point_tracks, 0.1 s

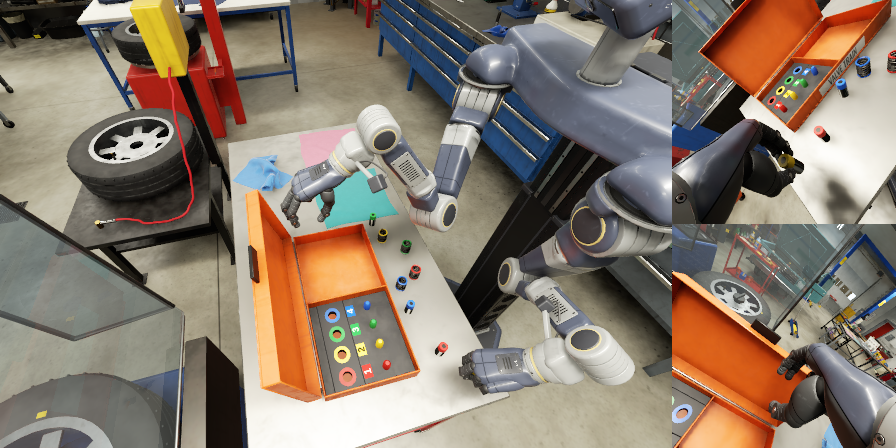R -59 -12 661, -15 66 74, -96 10 -28, 40, tips 15 19 125, 24 74 125, 6 74 125, -10 40 66, -21 39 60. L 304 320 657, 1 64 77, 100 6 -6, 11, tips 15 -33 124, 24 -61 125, 6 -58 125, -10 -43 56, -22 -42 51. Base. Camera 817, -1 -63 -77
0: (313.0, 174.6, 0.572)
1: (320.9, 216.1, 0.669)
2: (294.0, 218.6, 0.653)
3: (0.015, 0.019, 0.125)
4: (0.024, 0.074, 0.125)
5: (0.006, 0.074, 0.125)
6: (-0.010, 0.040, 0.066)
7: (-0.021, 0.039, 0.060)
10: (498.4, 354.3, 0.565)
11: (483.4, 371.8, 0.656)
12: (468.6, 370.6, 0.658)
13: (0.015, -0.033, 0.124)
14: (0.024, -0.061, 0.125)
15: (0.006, -0.058, 0.125)
16: (-0.010, -0.043, 0.056)
17: (-0.022, -0.042, 0.051)
base: (0.000, 0.000, 0.000)

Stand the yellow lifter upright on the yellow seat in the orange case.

0: (325.7, 168.3, 0.608)
1: (332.1, 208.6, 0.705)
2: (307.0, 211.0, 0.689)
3: (0.015, 0.020, 0.124)
7: (-0.021, 0.039, 0.059)
10: (483.6, 347.6, 0.557)
11: (467.8, 365.9, 0.650)
12: (458.3, 365.3, 0.650)
13: (0.018, -0.057, 0.114)
14: (0.021, -0.046, 0.120)
15: (0.005, -0.047, 0.119)
17: (-0.021, -0.041, 0.051)
